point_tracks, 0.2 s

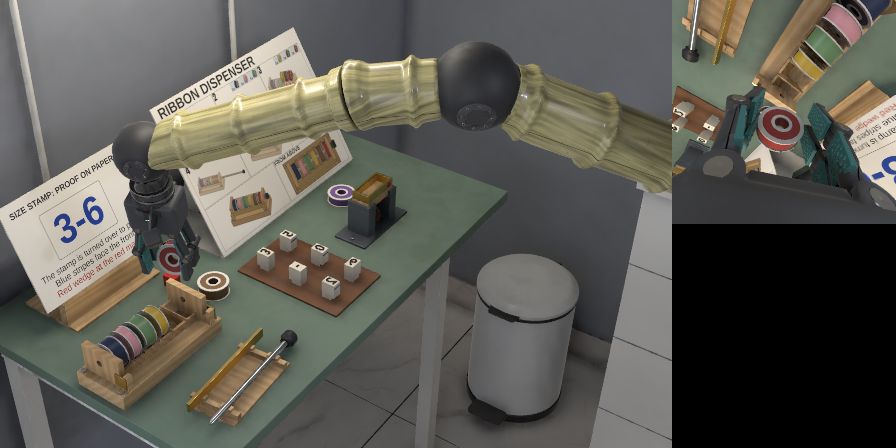R -264 56 1631, 5 69 72, -97 -14 20, 55. Camera 1153, 0 -81 -58
0: (155.6, 205.2, 1.544)
1: (191.0, 261.7, 1.624)
2: (146.9, 254.7, 1.639)

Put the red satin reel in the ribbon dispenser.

0: (148.3, 217.4, 1.550)
1: (183.8, 272.1, 1.629)
2: (148.5, 262.1, 1.650)
